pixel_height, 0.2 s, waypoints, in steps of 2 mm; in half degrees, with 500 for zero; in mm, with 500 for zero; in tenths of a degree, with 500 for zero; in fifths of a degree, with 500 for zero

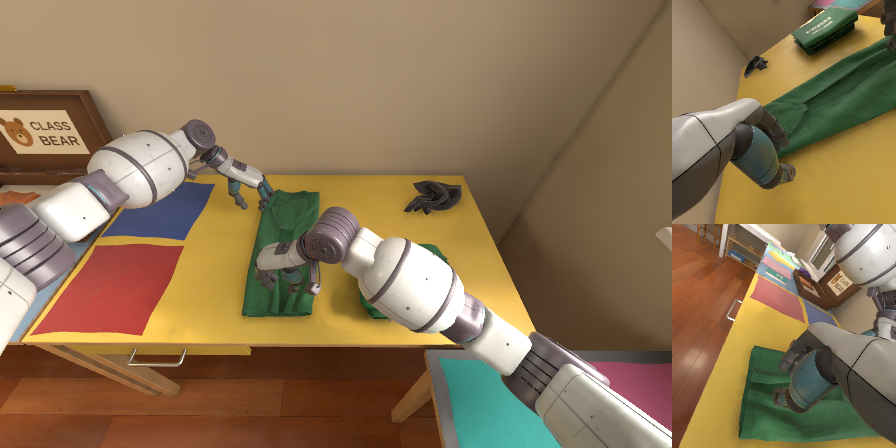R -136 616 353, -6 100 1, -95 -6 32, 33, tips 22 31 153, 30 84 154, 6 85 155. L -268 627 650, -5 100 0, -99 -5 -11, 32, tips 21 -32 153, 30 -85 155, 6 -85 154. Base. Head 0 48. Camera 1423, 0 74 67, 100 0 0

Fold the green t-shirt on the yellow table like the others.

R288267419500518495501t500500500i500500500m500500500 L248197408500494496501t500500500i500499499m499499500 B500500500 E501500
